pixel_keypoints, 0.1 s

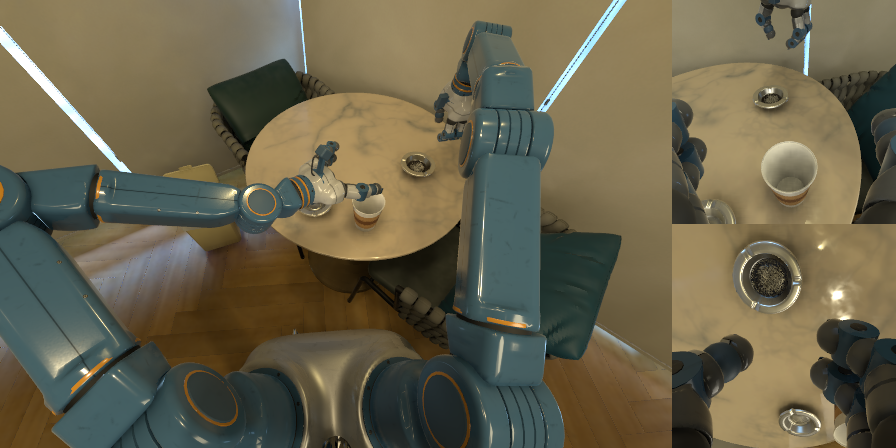R 293 -268 752, -3 42 91, 18 89 -41, 38, tips 0 -31 116, 15 29 117, -15 29 117. L 30 -112 583, 75 -40 53, 64 65 -41, 112, tips 0 68 116, 15 -66 117, -15 -66 117. Camera 1459, 0 -54 -84

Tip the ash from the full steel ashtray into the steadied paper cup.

R623304523t500500500i500500500m500500500 L468457530533454530494404523t500500499i500500500m500500500
